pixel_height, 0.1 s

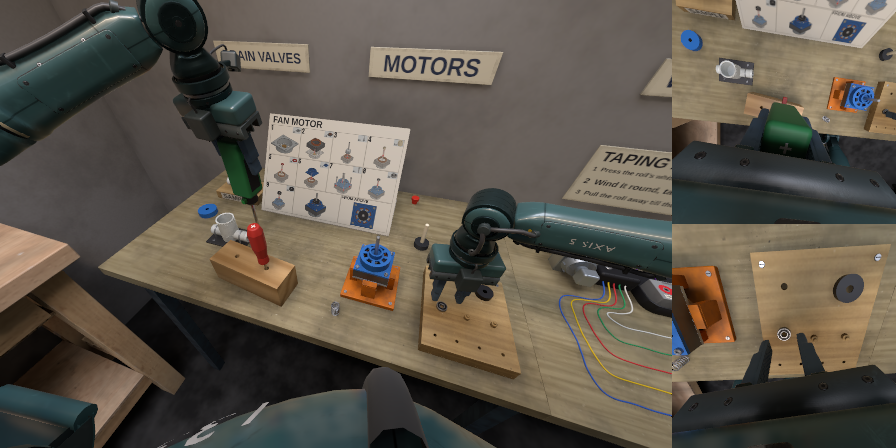R 224 439 284, 0 100 0, 99 0 -13, 36. L -166 214 406, 8 98 20, 92 0 -39, 42. Base. Head 10 41. Camera 515, 0 66 75, 100 0 0

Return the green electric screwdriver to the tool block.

R447294077500500500500 L221173281500504501490 B500500500
